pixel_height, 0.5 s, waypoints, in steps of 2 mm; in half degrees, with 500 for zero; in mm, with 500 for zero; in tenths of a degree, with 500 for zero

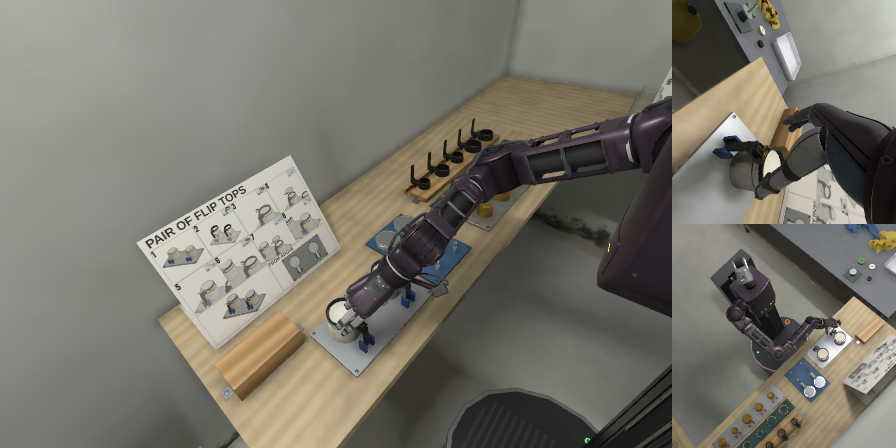R -21 590 399, -32 91 28, -74 -5 -67, 81, tips 13 -10 104, 20 89 104, 5 86 106, -8 34 56, -18 33 50. Base. Camera 1512, -8 65 75, 99 12 0

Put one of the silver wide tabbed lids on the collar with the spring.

R364295463499501499500t500501501i500498501m500500499r500500500l500500500 B500500500
